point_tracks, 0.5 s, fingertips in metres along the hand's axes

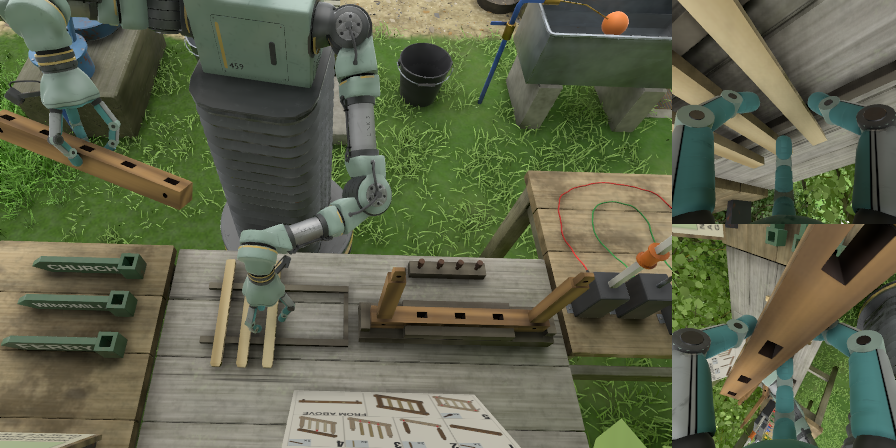R -460 -138 855, 9 86 50, 34 -50 80, 44, tips 0 -36 147, 23 14 145, -22 14 145. L -167 224 1097, -3 74 68, 100 3 1, 53, tips 0 34 146, 30 -17 146, -30 -17 146. Base. Camera 1849, 3 -51 -86
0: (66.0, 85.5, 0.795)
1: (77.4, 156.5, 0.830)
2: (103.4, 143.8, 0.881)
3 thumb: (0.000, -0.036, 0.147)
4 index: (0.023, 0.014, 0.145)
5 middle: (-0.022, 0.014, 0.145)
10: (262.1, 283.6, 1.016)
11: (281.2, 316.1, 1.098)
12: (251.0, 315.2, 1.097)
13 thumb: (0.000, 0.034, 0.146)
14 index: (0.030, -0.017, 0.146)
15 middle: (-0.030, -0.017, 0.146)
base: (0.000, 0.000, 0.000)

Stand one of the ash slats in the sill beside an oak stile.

0: (66.0, 84.7, 0.794)
1: (80.5, 154.2, 0.835)
2: (100.4, 144.6, 0.874)
3 thumb: (0.000, -0.019, 0.141)
4 index: (0.021, 0.002, 0.142)
5 middle: (-0.021, 0.002, 0.142)
10: (263.1, 286.3, 1.032)
11: (276.0, 318.0, 1.114)
12: (257.7, 317.5, 1.113)
13 thumb: (0.000, 0.021, 0.146)
14 index: (0.019, -0.011, 0.146)
15 middle: (-0.019, -0.011, 0.146)
